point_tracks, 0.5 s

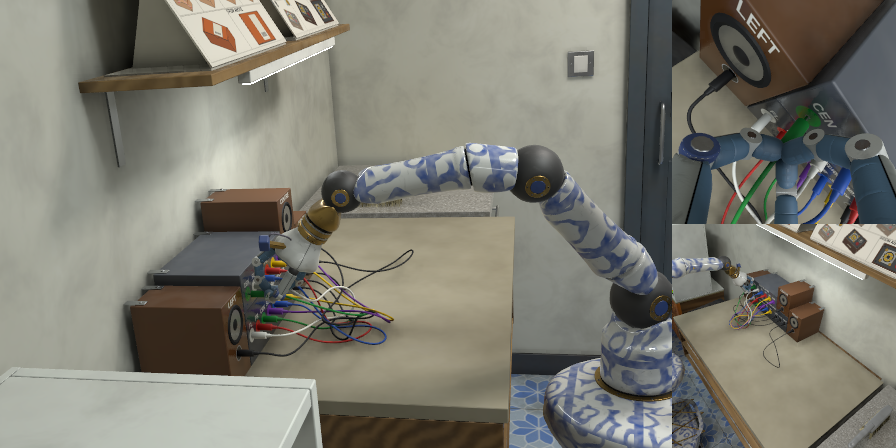R -129 130 1445, -56 74 37, -10 -50 86, 1, tips 0 -9 133, 6 3 130, -7 7 134. Base. Camera 687, -8 -95 -30
0: (300.8, 245.7, 1.400)
1: (265.9, 296.2, 1.436)
2: (265.7, 289.8, 1.453)
3: (0.000, -0.009, 0.133)
4: (0.006, 0.003, 0.130)
5: (-0.007, 0.007, 0.134)
base: (0.000, 0.000, 0.000)

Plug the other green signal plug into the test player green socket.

0: (295.9, 247.2, 1.402)
1: (261.3, 301.5, 1.427)
2: (260.9, 287.5, 1.465)
3: (0.000, 0.014, 0.111)
4: (-0.019, -0.011, 0.102)
5: (0.021, -0.012, 0.097)
